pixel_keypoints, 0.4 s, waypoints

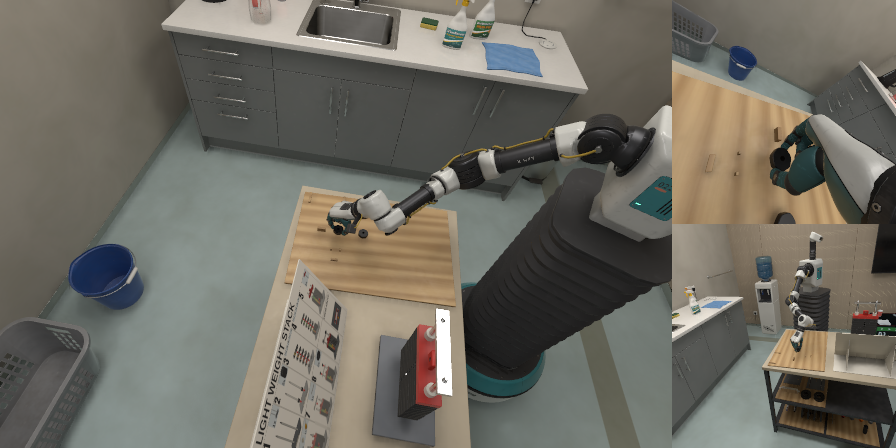R 8 18 1218, -7 59 80, -84 -47 28, 18, tips 15 23 124, 15 69 125, 6 44 64, -9 41 58, -21 40 52. Base. Camera 1048, 7 -59 -80

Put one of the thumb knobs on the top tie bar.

R509480408510516419503512414t501512497i503489497m500501498r499501499l500502498 B500500500
